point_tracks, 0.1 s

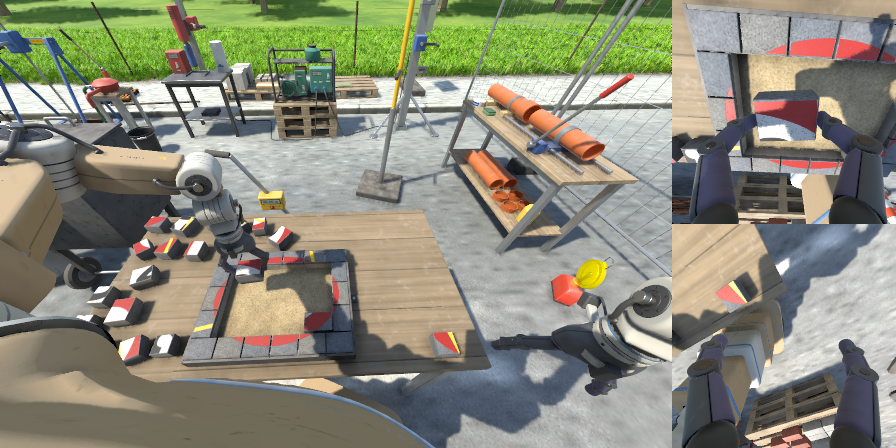R 380 259 412, 0 68 73, 88 35 -32, 126, tips 0 -74 146, 0 74 147. L -248 126 636, 0 68 73, 99 -10 10, 64, tips 0 43 146, 0 -37 147. Base. Camera 1485, 0 -68 -73
0: (599.4, 346.6, 0.324)
1: (498.5, 344.1, 0.435)
2: (593.0, 388.2, 0.388)
3: (0.000, -0.074, 0.146)
4: (0.000, 0.074, 0.147)
10: (233.1, 241.2, 0.548)
11: (262.2, 265.8, 0.640)
12: (231.7, 269.4, 0.632)
13: (0.000, 0.043, 0.146)
14: (0.000, -0.037, 0.147)
base: (0.000, 0.000, 0.000)

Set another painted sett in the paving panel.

0: (599.7, 346.8, 0.324)
1: (498.6, 344.2, 0.435)
2: (593.2, 388.4, 0.388)
10: (258.2, 235.2, 0.561)
11: (280.8, 260.9, 0.651)
12: (256.6, 262.9, 0.647)
13: (0.000, 0.031, 0.145)
14: (0.000, -0.019, 0.143)
